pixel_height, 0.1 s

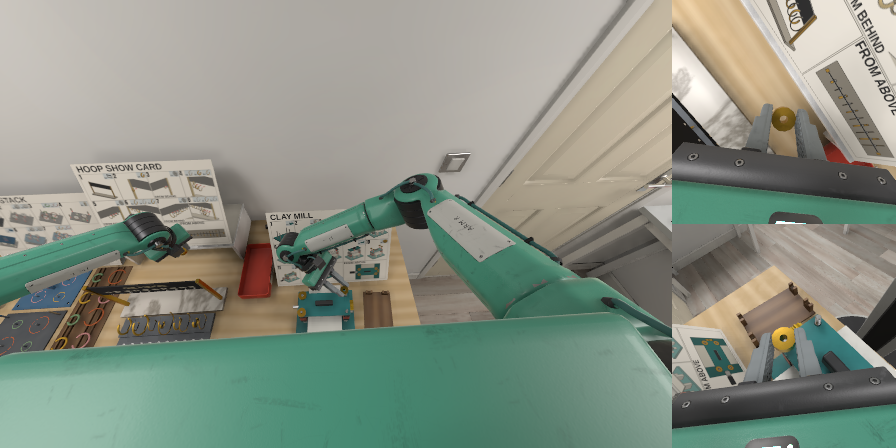R 22 691 240, 72 59 -38, -46 0 -89, 24. L -510 656 357, -23 94 26, 66 -4 75, 26. Base. Camera 838, 0 82 58, 100 0 0

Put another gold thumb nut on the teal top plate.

R343290138500501501476 L180249183500500500474 B500500500
